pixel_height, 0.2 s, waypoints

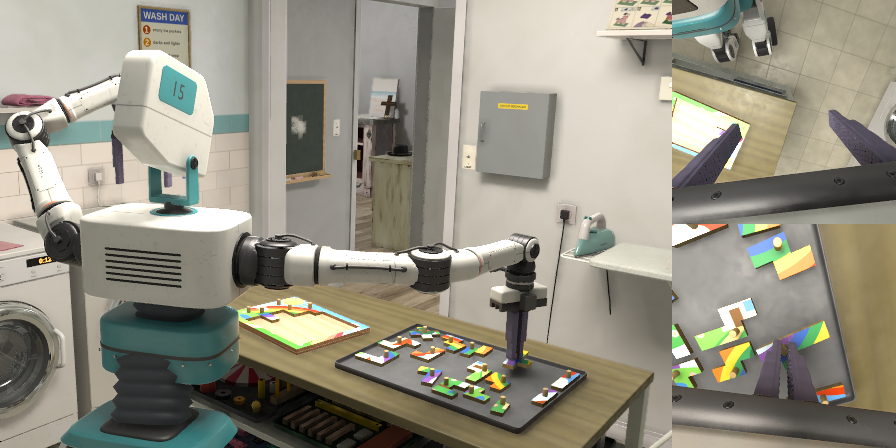R 437 648 1571, 0 100 0, 92 0 40, 9. L -494 291 1818, 0 100 0, -97 0 26, 128. Base. Camera 697, 0 21 98, 100 -2 0

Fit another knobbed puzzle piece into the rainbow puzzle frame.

R502338078500493500491 L143180406 B500500500
